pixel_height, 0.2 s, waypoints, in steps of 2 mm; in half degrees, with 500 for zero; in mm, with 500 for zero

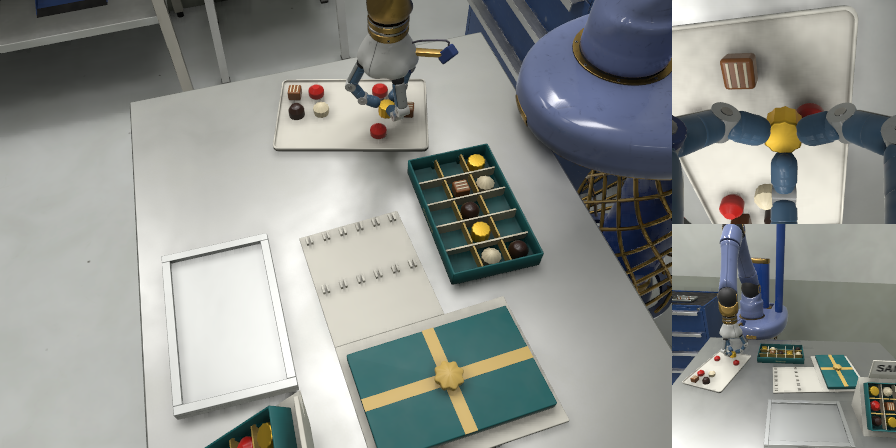R 44 707 734, 0 100 1, -63 0 -78, 20, tips 0 -18 133, 16 9 132, -16 9 132. Camera 1657, -5 82 58, 100 6 0

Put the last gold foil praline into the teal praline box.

R397121475500517500485t500506496i493495495m507495495
